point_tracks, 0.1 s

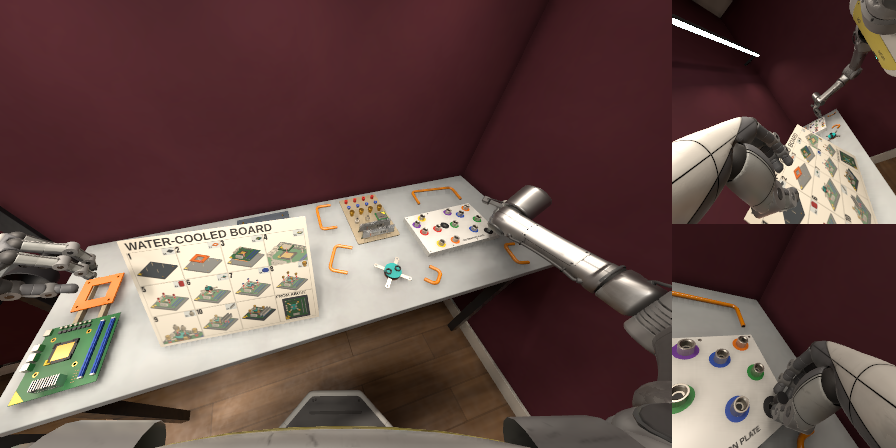R 569 5 814, 1 65 76, 64 -59 50, 12, tips 16 37 134, 26 65 135, 6 65 135, -11 47 60. L -449 95 387, 43 42 80, -71 70 2, 29, tips 15 -28 134, 26 -73 135, 7 -74 135, -11 -44 71. Base. Camera 1458, 0 -68 -73
0: (511.2, 200.5, 0.723)
1: (490.4, 227.0, 0.806)
2: (492.9, 221.8, 0.822)
3: (0.016, 0.037, 0.134)
4: (0.026, 0.065, 0.135)
5: (0.006, 0.065, 0.135)
6: (-0.011, 0.047, 0.060)
10: (-50.8, 257.9, 0.291)
11: (65.1, 288.1, 0.387)
12: (84.7, 268.4, 0.386)
13: (0.015, -0.028, 0.134)
14: (0.026, -0.073, 0.135)
15: (0.007, -0.074, 0.135)
16: (-0.011, -0.044, 0.071)
base: (0.000, 0.000, 0.000)

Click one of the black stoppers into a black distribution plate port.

0: (509.7, 202.8, 0.728)
1: (489.6, 227.7, 0.815)
2: (491.3, 224.5, 0.825)
3: (0.014, 0.049, 0.130)
4: (0.025, 0.059, 0.133)
5: (0.006, 0.060, 0.133)
10: (-50.6, 257.8, 0.291)
11: (65.2, 288.1, 0.387)
12: (84.9, 268.3, 0.386)
14: (0.026, -0.073, 0.136)
15: (0.007, -0.074, 0.136)
